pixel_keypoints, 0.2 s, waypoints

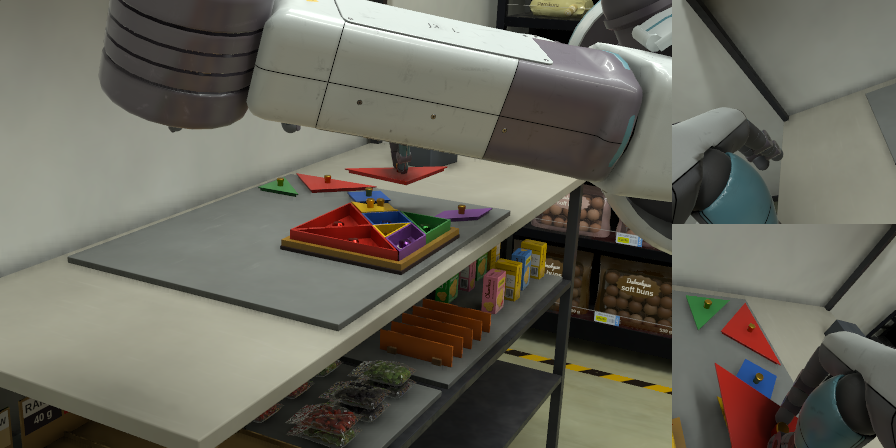R 127 -124 1845, -2 94 34, -17 -33 93, 2, tips 21 42 153, 24 73 155, 9 56 78. L -128 -135 1183, -1 96 30, 99 6 -16, 119, tips 22 14 152, 30 -130 154, 6 -130 154. Camera 549, 2 -96 -30

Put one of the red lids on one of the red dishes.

R556320484553411487551409483t500508498i501493498m500499500 L396195500
